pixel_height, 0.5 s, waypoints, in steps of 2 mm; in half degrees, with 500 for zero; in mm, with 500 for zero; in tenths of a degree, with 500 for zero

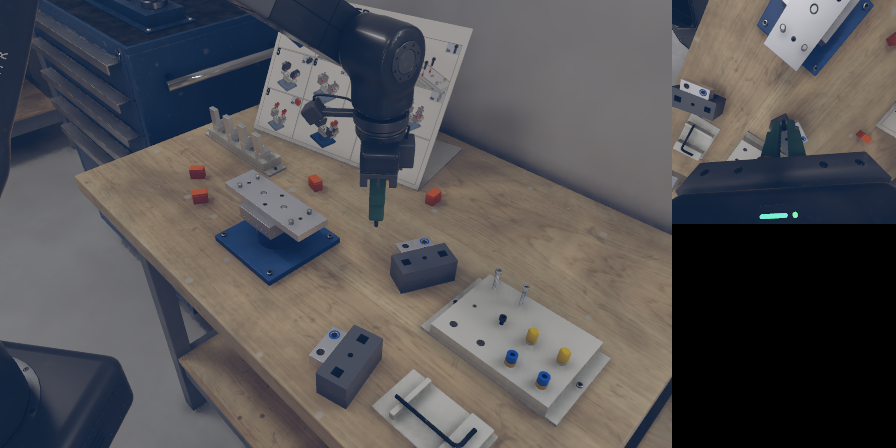R 54 456 601, 0 100 -1, 8 1 100, 9. Base. Camera 1386, 0 63 78, 100 1 0

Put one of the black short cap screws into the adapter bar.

R308174473501431501492 B500500500
